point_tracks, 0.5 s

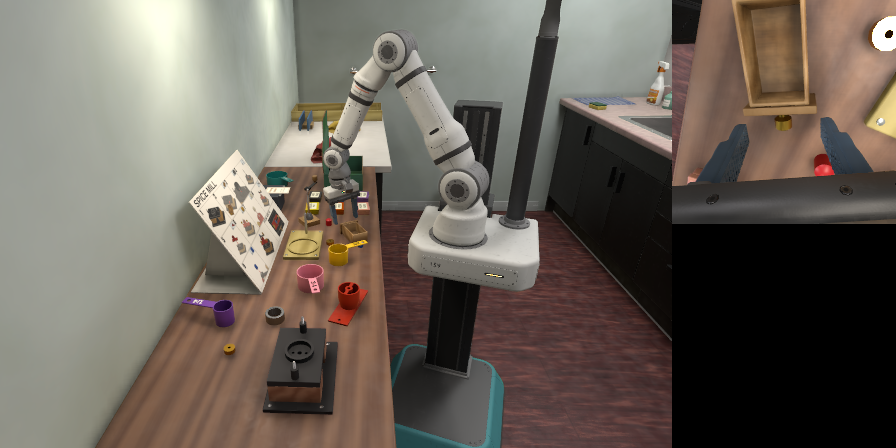R 32 -23 1499, 14 87 48, -91 30 -29, 65. Base. Camera 704, -2 -89 -45
0: (339.7, 184.5, 1.441)
1: (355.4, 212.6, 1.511)
2: (333.0, 220.0, 1.486)
base: (0.000, 0.000, 0.000)

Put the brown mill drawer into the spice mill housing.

0: (341.0, 193.5, 1.457)
1: (352.7, 222.2, 1.523)
2: (338.2, 227.1, 1.507)
